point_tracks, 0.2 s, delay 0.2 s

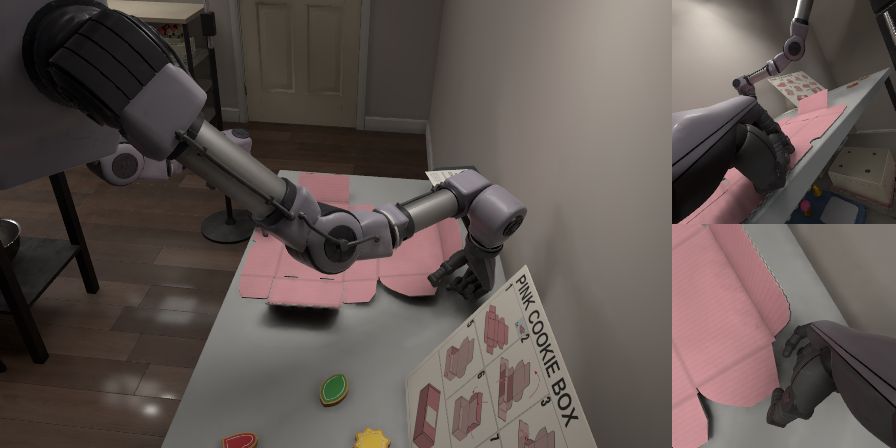R 206 131 1027, -68 65 35, 66 31 69, 29, tips 16 16 109, 24 77 110, 5 43 74, -11 40 66, -27 38 59. L -162 18 1215, 24 97 -8, -58 20 79, 0, tips 21 -44 80, 20 -48 125, 5 -43 74, -11 -40 66, -27 -38 60. Base. Camera 1506, 2 -83 -56
0: (486.6, 251.0, 0.985)
1: (432.8, 286.4, 1.010)
2: (445.7, 292.0, 1.044)
3: (0.016, 0.016, 0.109)
4: (0.024, 0.077, 0.110)
5: (0.005, 0.043, 0.074)
6: (-0.011, 0.040, 0.066)
7: (-0.027, 0.038, 0.059)
10: (254.1, 181.2, 1.224)
11: (263.7, 231.4, 1.223)
12: (267.8, 229.7, 1.207)
13: (0.021, -0.044, 0.080)
14: (0.020, -0.048, 0.125)
15: (0.005, -0.043, 0.074)
16: (-0.011, -0.040, 0.066)
17: (-0.027, -0.038, 0.060)
base: (0.000, 0.000, 0.000)

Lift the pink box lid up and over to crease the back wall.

0: (475.8, 257.5, 0.981)
1: (418.7, 287.4, 1.008)
2: (430.0, 291.2, 1.046)
6: (-0.012, 0.040, 0.066)
10: (253.3, 183.9, 1.226)
11: (262.6, 234.1, 1.225)
12: (266.7, 232.6, 1.209)
13: (0.021, -0.044, 0.081)
14: (0.019, -0.033, 0.118)
17: (-0.027, -0.037, 0.060)
